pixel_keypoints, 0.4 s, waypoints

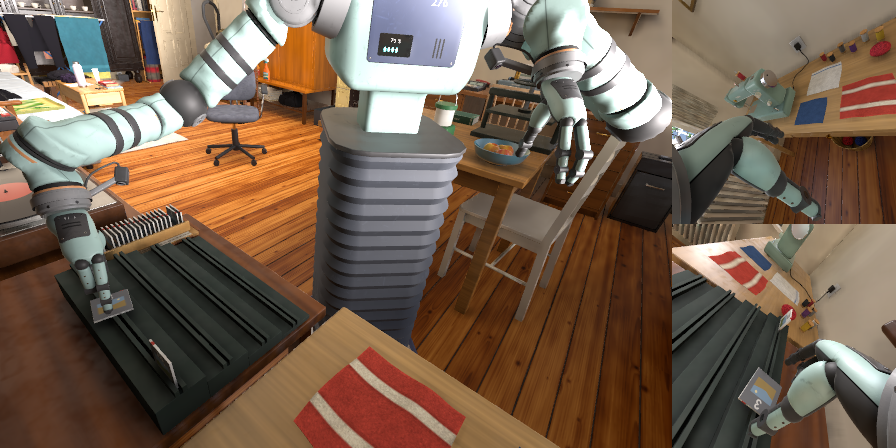R -339 91 488, -5 84 54, 54 48 -69, 55, tips 13 -6 104, 13 86 105, 5 37 62. L 300 -89 487, -7 85 53, -13 -53 84, 81, tips 13 10 103, 18 -89 104, 3 -90 105. Base. Camera 1217, 7 -85 -52

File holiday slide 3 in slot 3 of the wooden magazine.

R216482518278563514257606514t500510500i499489500m500500499 L739275500682390500726429500 B500500500
